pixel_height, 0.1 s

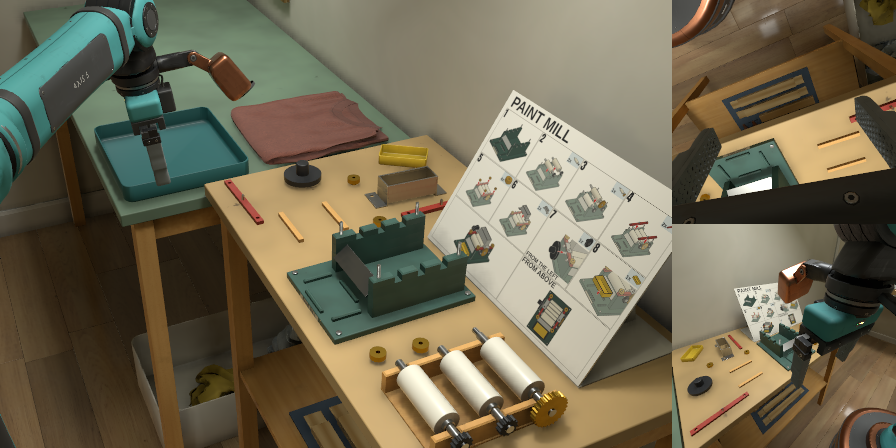R -271 614 1123, 10 99 5, -29 -2 96, 110. Camera 844, 0 55 84, 100 -1 0

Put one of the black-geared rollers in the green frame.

R194186212502497493500
